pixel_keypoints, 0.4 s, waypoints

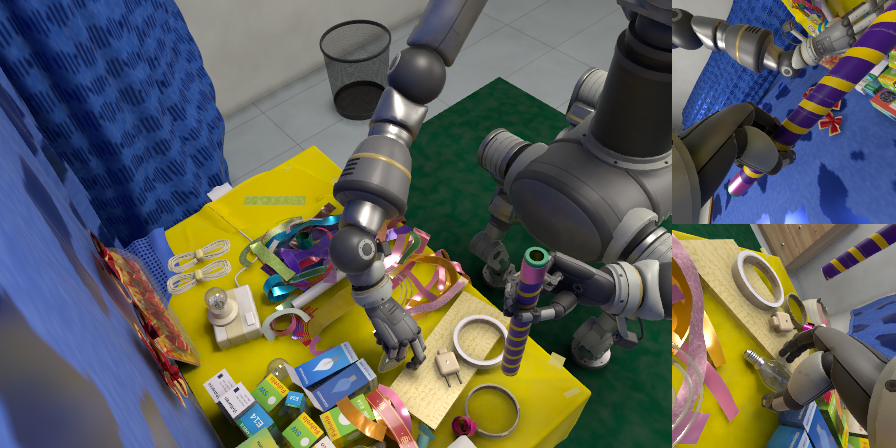R 101 210 919, -4 76 65, 76 44 -47, 52, tips 12 7 104, 20 72 105, 5 71 105, -8 34 56, -18 33 50. L 215 104 661, -81 41 -42, 58 59 -56, 0, tips 12 -33 103, 19 -45 104, 5 -42 103, -8 -37 47, -18 -35 43. Camera 879, -11 -63 -77

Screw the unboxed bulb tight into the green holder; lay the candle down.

R567618505543672504576705506t500503500i500496500m500496500l500500500 L740563500t501489496i499507497m500502499r500501500l500500500
